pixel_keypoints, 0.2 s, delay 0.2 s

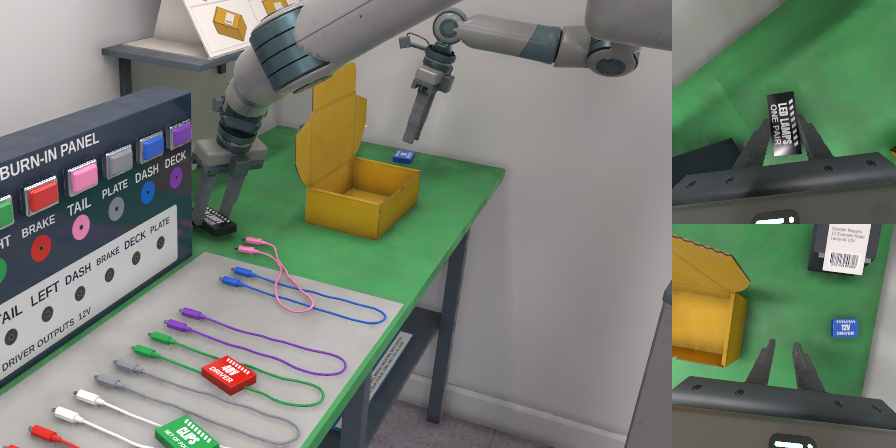R 174 -202 1768, -28 86 42, 40 -29 87, 32. L -239 -18 1478, -33 76 56, 75 -15 65, 49. Base. Camera 629, 7 -91 -40

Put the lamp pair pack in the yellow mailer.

R592294499 L418384450414460452386468452
